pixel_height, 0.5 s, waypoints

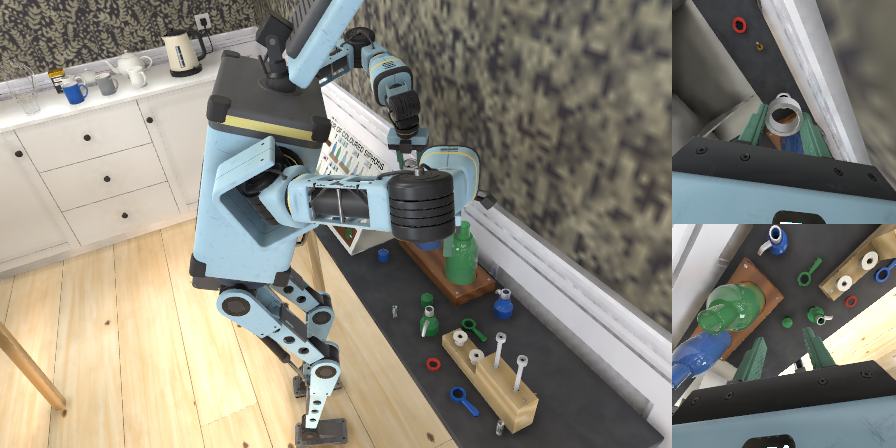R 187 725 838, 1 100 0, -15 0 -99, 52. L 149 732 1219, 9 99 13, 95 -4 -32, 45. Base. Camera 941, -7 61 79, 99 11 0

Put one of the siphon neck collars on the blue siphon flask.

R459305144500523501500 L425170263490557511490 B500500500
